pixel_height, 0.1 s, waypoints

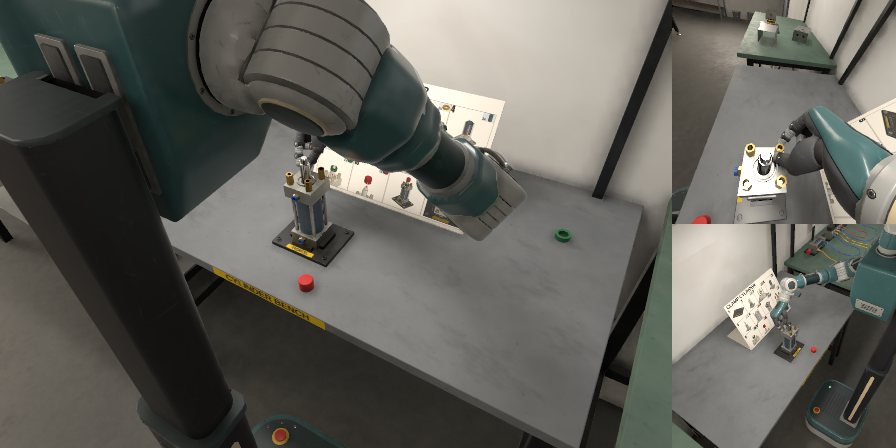R -99 580 829, -35 90 -25, -58 0 81, 2, tips 15 35 125, 18 58 126, 7 45 63, -11 43 56, -22 42 51. Base. Camera 771, -4 67 74, 100 6 0

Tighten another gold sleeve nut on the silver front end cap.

R302162190500426499505t500497499i499504499m500500501r500500500l500500500 B500500501
